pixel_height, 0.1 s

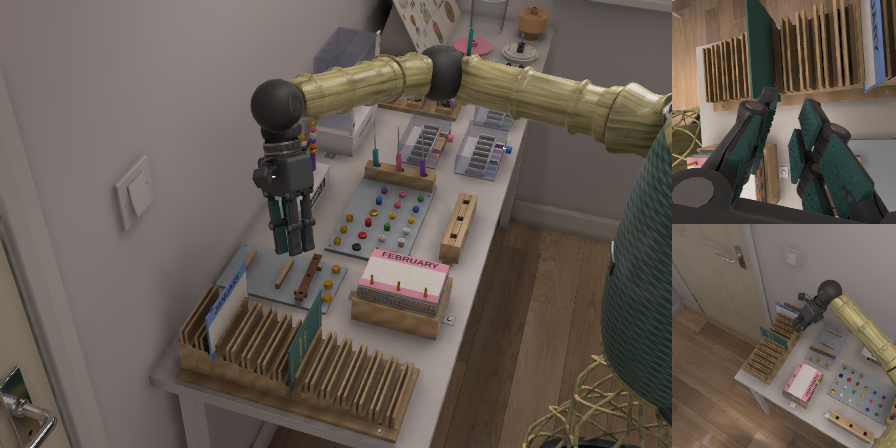R -60 883 1023, 12 88 -46, -70 40 59, 22. Base. Camera 1091, 1 64 77, 100 -1 0

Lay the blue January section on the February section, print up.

R279244210513488507500 B500500500
